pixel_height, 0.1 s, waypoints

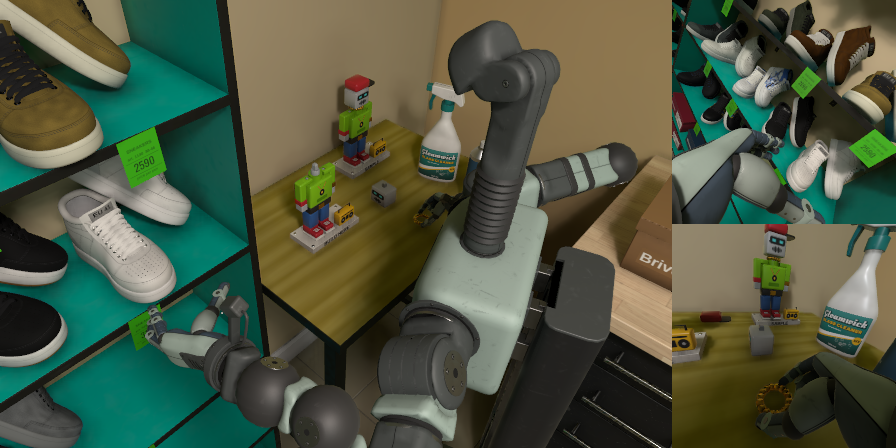R 244 949 1107, -64 77 -1, -2 0 100, 27, tips 13 11 105, 12 64 105, 5 38 53, -8 35 48. L -189 549 465, -16 12 98, 94 -30 19, 81, tips 13 10 103, 18 -89 104, 3 -89 105, -11 -90 102. Base. Camera 986, 1 66 75, 100 -1 0

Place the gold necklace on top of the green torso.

R413197095499491501484t500506500i500494499m500499502r500500500 L188301437 B500500500
